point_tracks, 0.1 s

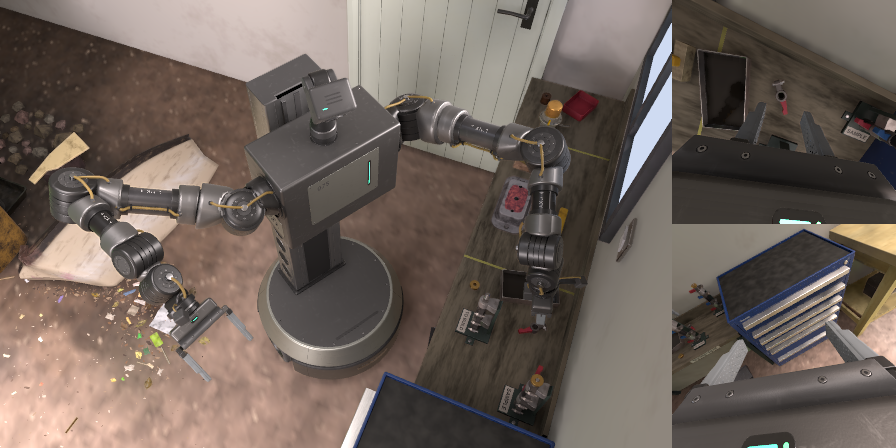R -235 284 1289, 65 75 11, -69 65 -33, 110. L 530 222 1541, 23 57 79, -24 82 -52, 49. Base. Camera 1560, -4 -54 -84
0: (188.1, 313.9, 1.275)
1: (248.2, 333.1, 1.310)
2: (203.3, 376.7, 1.268)
10: (542.3, 286.8, 1.446)
11: (539.6, 321.5, 1.523)
12: (541.2, 297.4, 1.559)
base: (0.000, 0.000, 0.000)

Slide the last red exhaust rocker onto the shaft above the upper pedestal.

0: (188.3, 313.9, 1.275)
1: (248.4, 333.1, 1.310)
2: (203.5, 376.7, 1.268)
10: (542.2, 290.9, 1.456)
11: (542.3, 324.0, 1.534)
12: (539.3, 299.5, 1.571)
